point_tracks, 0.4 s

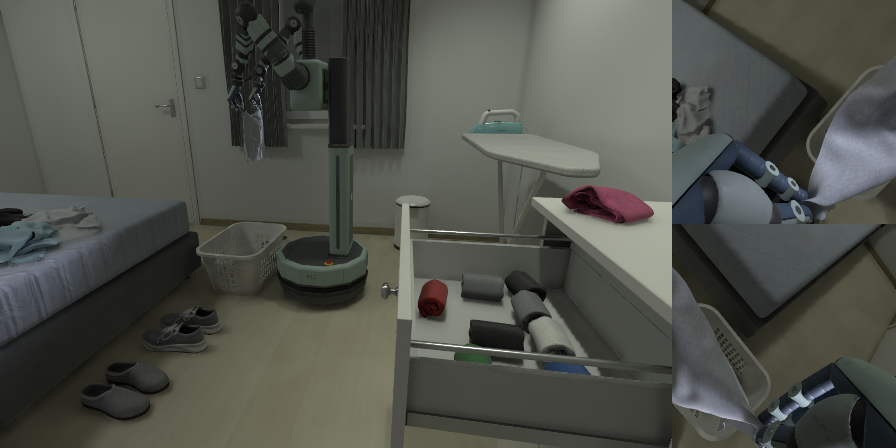R -429 -642 2094, 41 89 20, -89 35 30, 0, tips 13 33 105, 20 42 105, 3 41 107, -10 38 102. L -475 -568 1868, 42 88 22, 89 -35 -31, 0, tips 12 -32 105, 17 -42 106, 3 -41 106, -11 -38 102. Base. Camera 1066, 0 -95 -32
0: (248.4, 87.6, 2.069)
1: (259.8, 107.5, 2.091)
2: (256.8, 109.0, 2.097)
3: (0.013, 0.033, 0.105)
4: (0.020, 0.042, 0.105)
5: (0.003, 0.041, 0.107)
6: (-0.010, 0.038, 0.102)
10: (228.3, 86.1, 1.841)
11: (241.6, 108.3, 1.865)
12: (238.3, 110.0, 1.871)
13: (0.012, -0.032, 0.105)
14: (0.017, -0.042, 0.106)
15: (0.003, -0.041, 0.106)
16: (-0.011, -0.038, 0.102)
base: (0.000, 0.000, 0.000)

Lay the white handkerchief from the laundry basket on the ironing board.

0: (248.2, 83.1, 2.062)
1: (259.6, 103.1, 2.084)
2: (256.6, 104.7, 2.090)
3: (0.015, 0.055, 0.096)
4: (0.017, 0.031, 0.100)
5: (0.004, 0.032, 0.102)
10: (227.8, 81.0, 1.834)
11: (241.1, 103.4, 1.857)
12: (237.9, 105.2, 1.863)
13: (0.015, -0.055, 0.096)
14: (0.016, -0.027, 0.099)
15: (0.004, -0.034, 0.102)
